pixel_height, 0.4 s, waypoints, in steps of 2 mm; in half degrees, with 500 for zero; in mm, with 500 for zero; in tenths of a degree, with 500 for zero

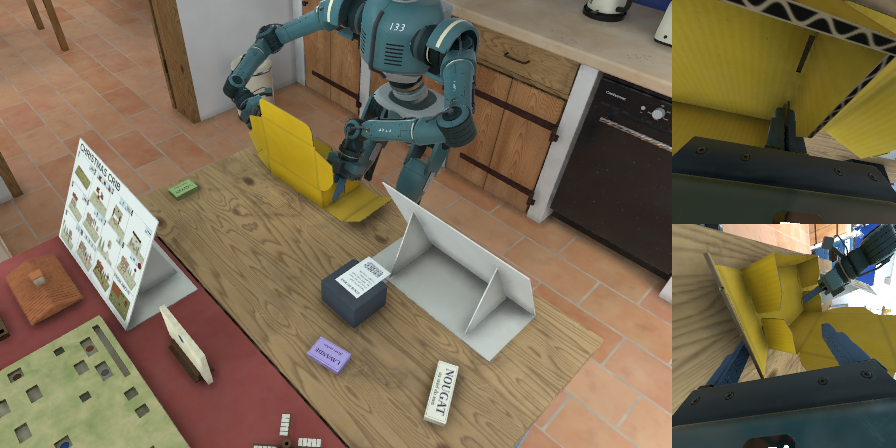R -200 924 1378, 62 47 -63, 34 -88 -33, 100. L 1 992 1159, -31 89 -34, 72 -1 -69, 2. Base. Camera 1816, 0 69 72, 100 0 0

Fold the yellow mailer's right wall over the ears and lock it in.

R278132457466499466494 L333194410499502501498 B500500500
